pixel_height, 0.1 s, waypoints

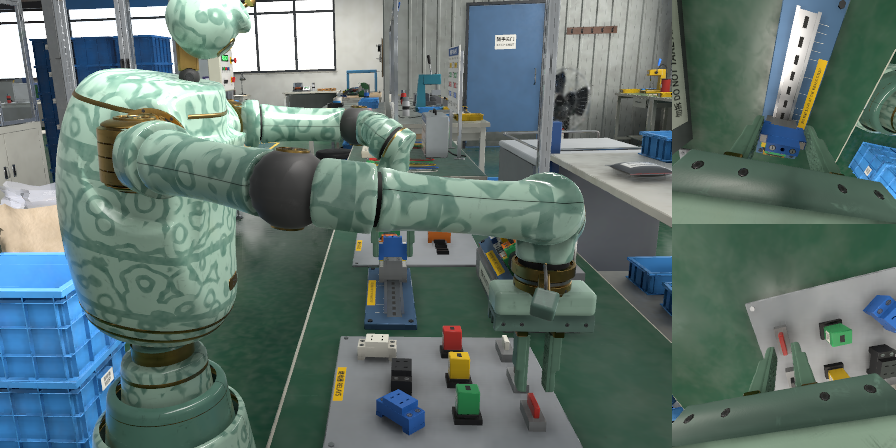R 230 370 633, -1 100 0, -100 -1 8, 21. L 101 345 1088, 0 100 1, -100 0 8, 55. Base. Camera 427, -1 26 97, 100 3 0

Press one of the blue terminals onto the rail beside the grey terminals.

R533378057500501500500 L392249082500500501490 B500500500
